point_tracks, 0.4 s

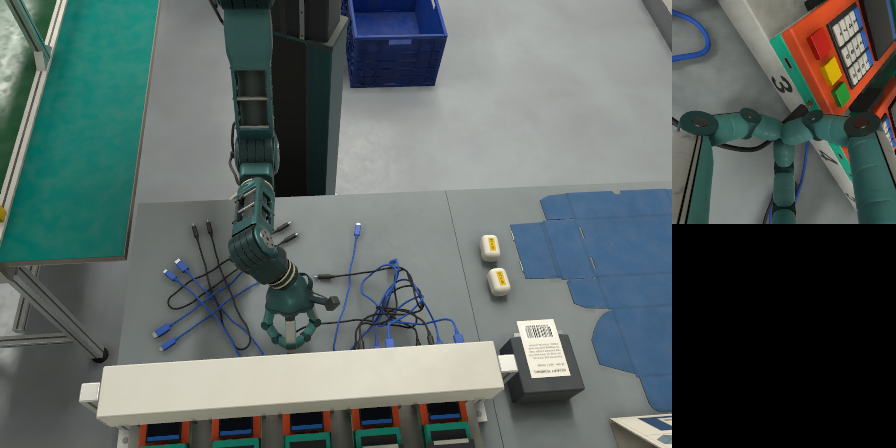R -87 245 1066, 1 94 34, -82 20 -53, 1, tips 0 -10 137, 5 3 134, -9 5 137. Base. Camera 1086, 4 -52 -85
0: (288.4, 293.1, 1.026)
1: (295.5, 346.3, 1.072)
2: (286.2, 349.8, 1.061)
3: (0.000, -0.010, 0.137)
4: (0.005, 0.003, 0.134)
5: (-0.009, 0.005, 0.137)
base: (0.000, 0.000, 0.000)

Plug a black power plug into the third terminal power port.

0: (288.8, 294.9, 1.020)
1: (295.6, 348.5, 1.066)
2: (286.7, 351.8, 1.055)
3: (0.000, -0.002, 0.131)
4: (-0.001, -0.001, 0.129)
5: (0.001, -0.001, 0.129)
